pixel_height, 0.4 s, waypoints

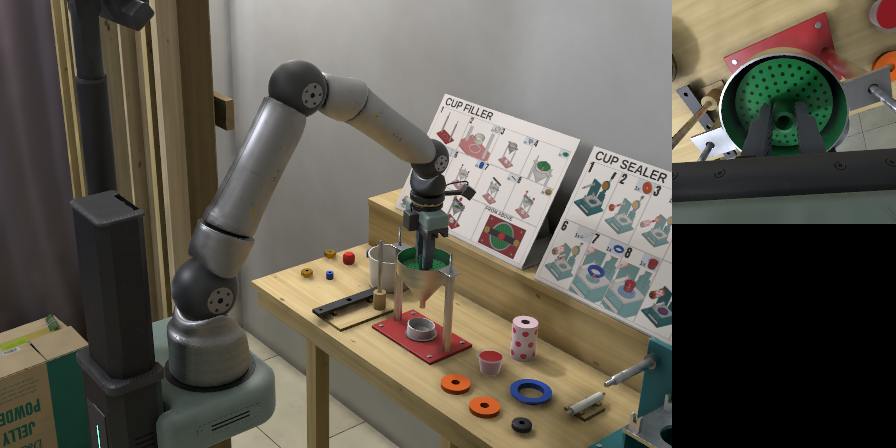R 184 890 1803, -1 100 0, 34 0 -94, 21. Camera 1075, 0 41 91, 100 0 0

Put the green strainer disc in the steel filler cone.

R423265171500500500480
